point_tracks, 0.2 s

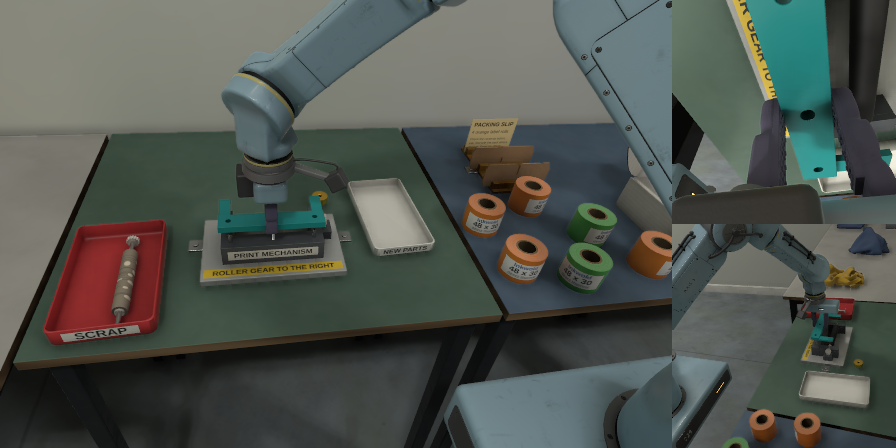R -94 -1 647, -6 77 64, -16 -64 75, 28. Camera 510, 7 -77 -64
0: (267.3, 150.3, 0.570)
1: (271.4, 232.9, 0.629)
2: (269.7, 212.0, 0.665)

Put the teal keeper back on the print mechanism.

0: (267.6, 153.8, 0.571)
1: (271.5, 233.7, 0.634)
2: (270.2, 216.9, 0.662)
